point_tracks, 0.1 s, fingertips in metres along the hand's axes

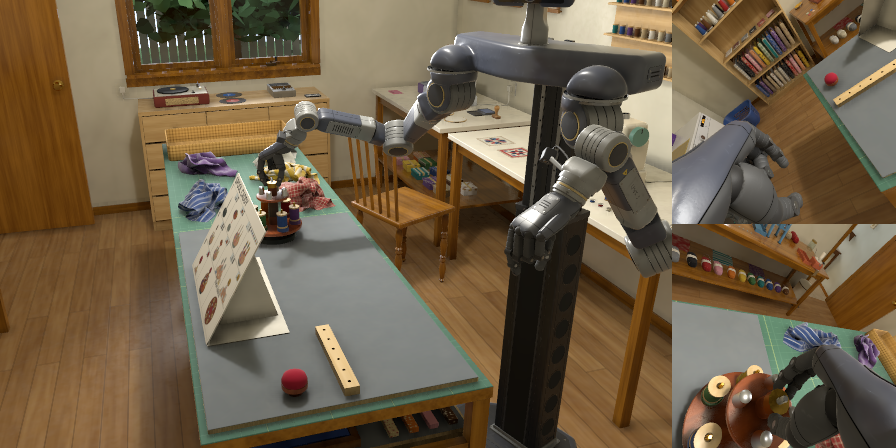R -192 -128 1958, 1 92 39, -91 -15 38, 22, tips 14 28 124, 24 66 125, 6 64 125, -10 40 59, -21 41 54. L 341 74 1148, 2 92 39, 94 -15 32, 19, tips 15 -23 124, 15 -70 125, 7 -43 74, -10 -40 66, -21 -39 60. Base. Camera 841, -2 -92 -39
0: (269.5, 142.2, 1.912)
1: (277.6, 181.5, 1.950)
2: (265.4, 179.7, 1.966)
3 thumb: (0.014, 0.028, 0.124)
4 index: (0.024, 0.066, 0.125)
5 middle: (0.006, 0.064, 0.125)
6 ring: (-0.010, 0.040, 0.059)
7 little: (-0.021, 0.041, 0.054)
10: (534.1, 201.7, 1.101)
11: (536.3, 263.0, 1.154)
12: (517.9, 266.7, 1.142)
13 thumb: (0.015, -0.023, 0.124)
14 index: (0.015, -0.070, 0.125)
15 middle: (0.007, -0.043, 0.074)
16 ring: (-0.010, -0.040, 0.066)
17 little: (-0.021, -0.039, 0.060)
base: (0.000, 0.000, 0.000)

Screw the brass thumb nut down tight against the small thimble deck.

0: (269.1, 141.9, 1.910)
1: (274.0, 181.4, 1.949)
2: (268.6, 179.2, 1.967)
3 thumb: (0.017, 0.039, 0.122)
4 index: (0.023, 0.060, 0.124)
5 middle: (0.006, 0.062, 0.124)
6 ring: (-0.010, 0.041, 0.057)
7 little: (-0.021, 0.041, 0.053)
10: (534.0, 201.8, 1.101)
11: (536.2, 263.0, 1.154)
12: (517.7, 266.8, 1.142)
14 index: (0.015, -0.071, 0.125)
15 middle: (0.007, -0.043, 0.075)
17 little: (-0.021, -0.039, 0.059)
